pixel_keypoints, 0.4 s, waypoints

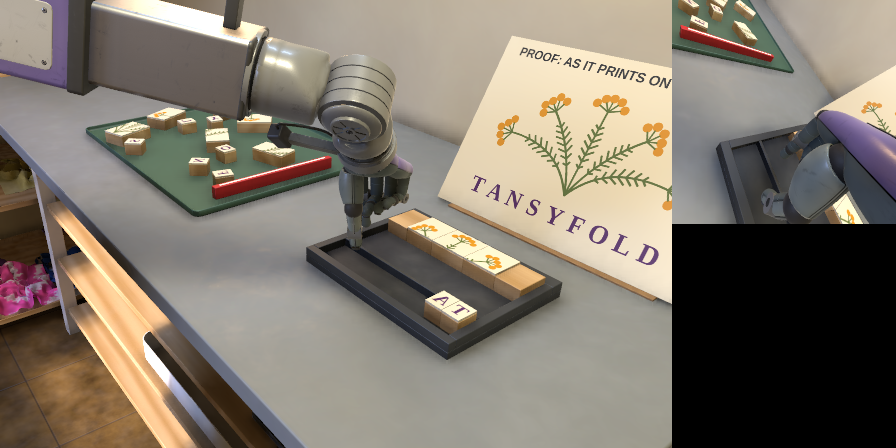R 33 4 807, -2 88 47, 27 -45 85, 22, tips 15 19 122, 16 76 123, 6 36 87, -9 31 78, -19 32 71. Base. Camera 443, 2 -89 -46

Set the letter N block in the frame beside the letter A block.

R471334598474469591466447592t500499500i500500500m500500499r500500499l500500500 B500500500
